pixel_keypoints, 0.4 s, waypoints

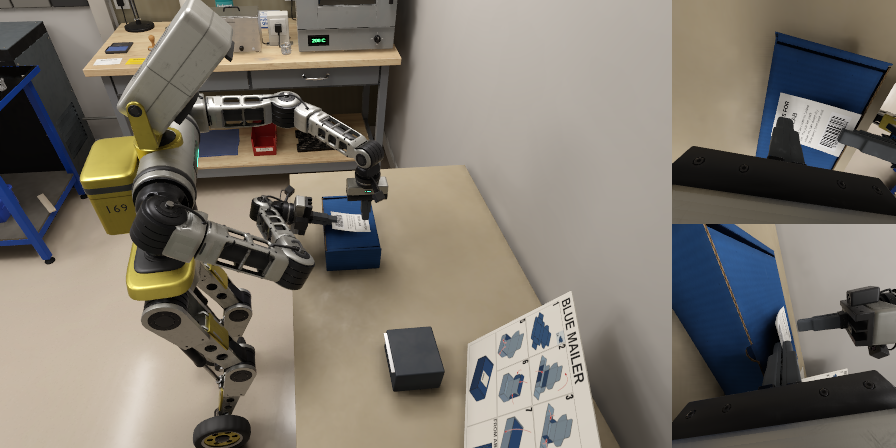R -10 -11 1249, 96 14 23, 26 -72 -64, 0. L 86 -27 1243, 0 74 68, -100 5 -5, 0. Base. Camera 945, 0 -73 -68

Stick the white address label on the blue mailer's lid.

R456484500495495498496490502 L530444511524492510532491510 B500500500
